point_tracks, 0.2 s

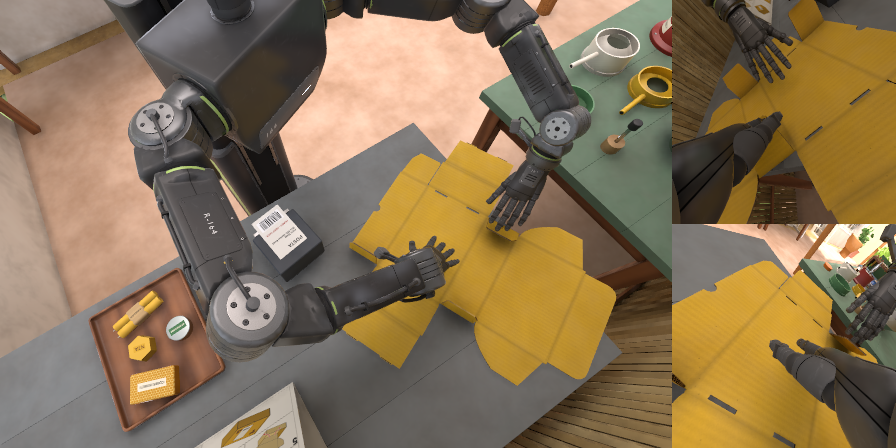R 182 105 772, -7 52 85, 66 -61 44, 40, tips 58 73 73, 29 123 78, 5 128 86, -19 124 78, -42 103 70. L 406 -70 814, 15 22 96, 47 -87 13, 26, tips 47 -87 63, 23 -120 82, 4 -131 82, -15 -122 82, -33 -103 71. Base. Camera 800, -6 -38 -92
0: (432.9, 244.9, 0.670)
1: (408.5, 279.1, 0.759)
2: (423.3, 261.2, 0.785)
3: (0.058, 0.073, 0.073)
4: (0.029, 0.123, 0.078)
5: (0.005, 0.128, 0.086)
6: (-0.019, 0.124, 0.078)
7: (-0.042, 0.103, 0.070)
10: (525.8, 175.5, 0.699)
11: (510.4, 185.2, 0.817)
12: (502.4, 202.1, 0.811)
13: (0.047, -0.087, 0.063)
14: (0.023, -0.120, 0.082)
15: (0.004, -0.131, 0.082)
16: (-0.015, -0.122, 0.082)
17: (-0.033, -0.103, 0.071)
base: (0.000, 0.000, 0.000)

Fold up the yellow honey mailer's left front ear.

0: (403.3, 228.1, 0.685)
1: (382.0, 263.5, 0.774)
2: (397.8, 245.9, 0.801)
3: (0.058, 0.074, 0.073)
5: (0.004, 0.132, 0.082)
6: (-0.019, 0.124, 0.079)
7: (-0.042, 0.104, 0.069)
10: (525.8, 152.4, 0.668)
11: (511.8, 161.6, 0.785)
12: (503.0, 179.2, 0.784)
14: (0.022, -0.121, 0.081)
15: (0.004, -0.129, 0.085)
16: (-0.014, -0.121, 0.083)
17: (-0.033, -0.103, 0.072)
